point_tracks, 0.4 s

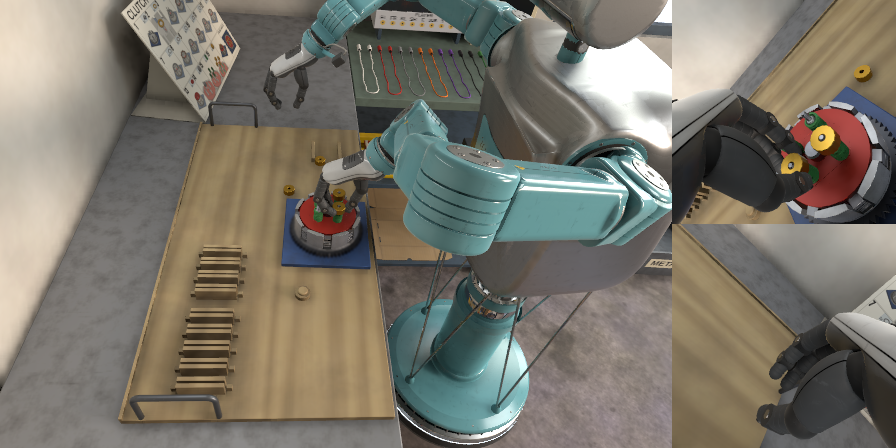R -113 -281 1069, -8 69 72, -100 -2 -9, 26, tips 15 26 125, 24 68 125, 6 67 125. L 6 -31 856, -9 70 71, 99 10 2, 14, tips 20 -31 124, 24 -63 126, 5 -58 124. Base. Camera 1552, 8 -69 -72
0: (286.4, 51.9, 0.983)
1: (296.2, 102.0, 1.071)
2: (276.4, 101.2, 1.067)
3: (0.015, 0.026, 0.125)
4: (0.024, 0.068, 0.125)
5: (0.006, 0.067, 0.125)
10: (345.3, 154.0, 0.772)
11: (347.7, 207.2, 0.857)
12: (329.3, 205.3, 0.856)
13: (0.020, -0.031, 0.124)
14: (0.024, -0.063, 0.126)
15: (0.005, -0.058, 0.124)
base: (0.000, 0.000, 0.000)

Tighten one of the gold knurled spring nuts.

0: (286.2, 52.2, 0.984)
1: (296.2, 102.3, 1.072)
2: (276.2, 101.4, 1.068)
3: (0.014, 0.027, 0.125)
5: (0.006, 0.068, 0.125)
10: (345.7, 153.2, 0.772)
11: (342.9, 207.9, 0.853)
12: (334.1, 203.0, 0.860)
13: (0.016, -0.061, 0.111)
14: (0.021, -0.044, 0.118)
15: (0.005, -0.049, 0.120)
base: (0.000, 0.000, -0.001)
